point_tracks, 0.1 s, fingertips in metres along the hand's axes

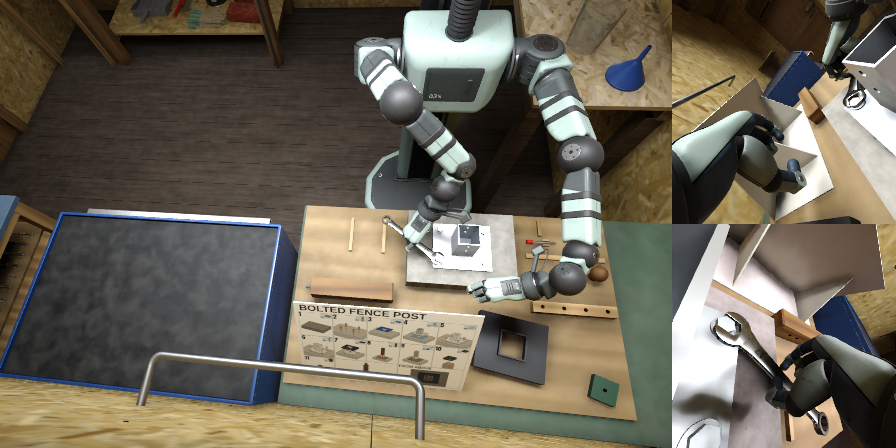R 225 53 1098, 5 38 92, -69 68 -24, 7, tips 15 25 91, 15 51 92, 5 38 53, -8 37 47. L 356 172 955, -25 39 88, 97 4 26, 19, tips 14 -17 91, 14 -62 92, 5 -36 62, -8 -34 55. Base. Camera 1136, -9 -38 -92
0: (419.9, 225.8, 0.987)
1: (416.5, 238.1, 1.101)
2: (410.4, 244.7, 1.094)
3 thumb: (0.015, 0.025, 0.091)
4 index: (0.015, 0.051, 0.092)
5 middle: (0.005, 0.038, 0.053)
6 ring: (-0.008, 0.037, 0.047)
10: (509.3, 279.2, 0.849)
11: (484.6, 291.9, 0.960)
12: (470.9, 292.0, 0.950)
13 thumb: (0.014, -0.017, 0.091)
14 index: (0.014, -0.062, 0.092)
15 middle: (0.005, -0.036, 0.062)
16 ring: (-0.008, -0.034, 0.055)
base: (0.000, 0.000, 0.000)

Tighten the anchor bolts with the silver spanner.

0: (419.6, 225.7, 0.987)
1: (415.5, 238.9, 1.100)
2: (411.0, 243.7, 1.095)
3 thumb: (0.015, 0.033, 0.087)
4 index: (0.017, 0.041, 0.087)
5 middle: (0.005, 0.038, 0.052)
10: (509.3, 279.3, 0.849)
11: (484.6, 292.0, 0.960)
12: (471.0, 292.1, 0.950)
14 index: (0.015, -0.061, 0.092)
15 middle: (0.005, -0.037, 0.062)
16 ring: (-0.008, -0.034, 0.056)
